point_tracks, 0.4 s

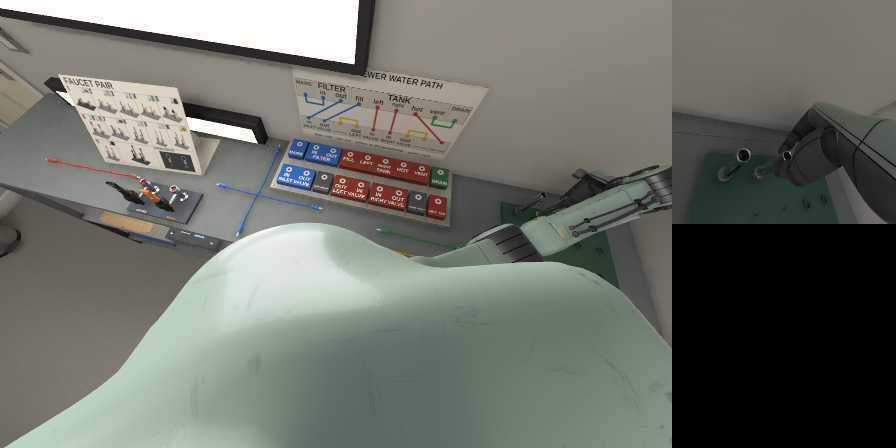R 713 -71 699, 1 41 91, 71 -65 29, 1, tips 19 42 149, 21 74 150, 8 52 82, -13 49 73. Base. Camera 1641, 0 -41 -91
0: (605.4, 177.3, 0.590)
1: (561.9, 202.4, 0.696)
2: (564.8, 198.1, 0.702)
3: (0.019, 0.042, 0.149)
4: (0.021, 0.074, 0.150)
5: (0.008, 0.052, 0.082)
6: (-0.013, 0.049, 0.073)
base: (0.000, 0.000, 0.000)

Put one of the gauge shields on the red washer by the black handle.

0: (608.4, 175.7, 0.584)
1: (564.1, 201.1, 0.690)
2: (566.8, 197.1, 0.696)
3: (0.021, 0.056, 0.145)
4: (0.023, 0.061, 0.146)
5: (0.008, 0.052, 0.077)
6: (-0.013, 0.050, 0.069)
